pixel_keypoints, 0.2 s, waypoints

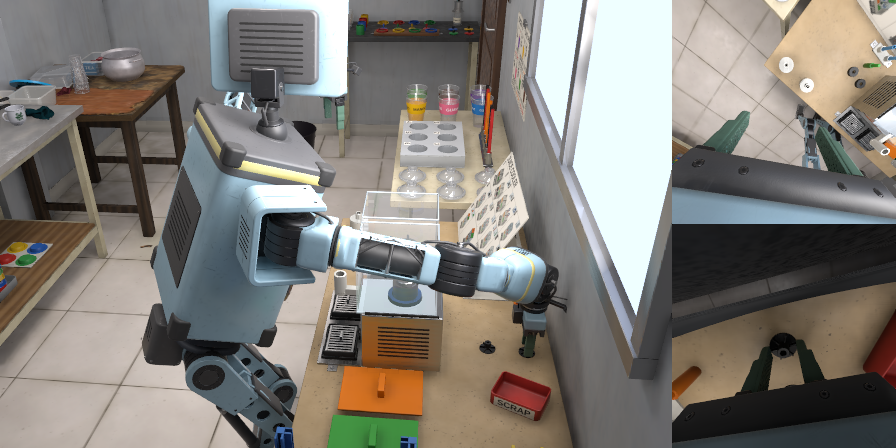R 472 300 1632, 3 87 50, -13 50 -86, 34. L -6 -310 1965, 3 87 50, 35 46 -82, 92. Base. Camera 1109, -3 -87 -50

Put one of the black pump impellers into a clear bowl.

R695621500689675491690684509 L496284500 B500500500
